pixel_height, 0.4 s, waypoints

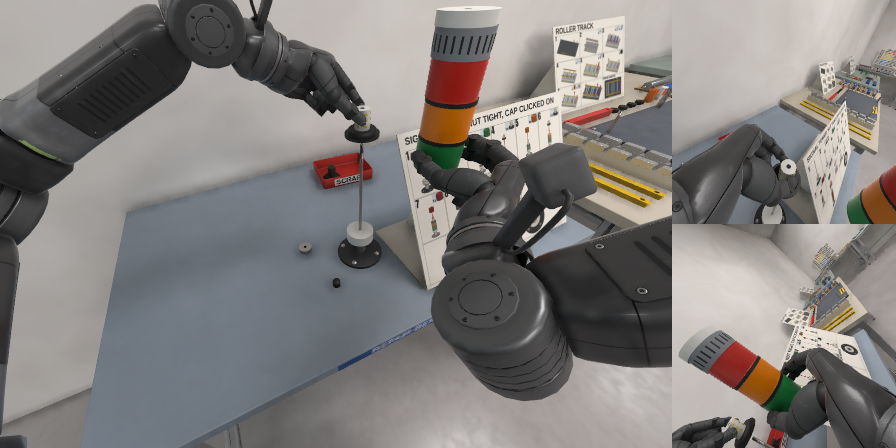R 125 166 307, -38 1 92, 92 0 38, 48, tips 15 16 125, 23 79 125, 5 79 125, -10 43 56, -22 41 51. L 29 150 412, 70 71 -12, -16 -1 -99, 8, tips 15 -31 124, 15 -63 125, 7 -45 63, -10 -42 56, -22 -42 51. Base. Head 13 31. Camera 464, -3 67 74, 100 5 0

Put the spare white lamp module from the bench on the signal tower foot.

R441151299500500500485t505545483i498476495m500477493r500500500l500500500 L358117305500500500492t503485496i502516495m500500500r500500500l500500500 B500500500
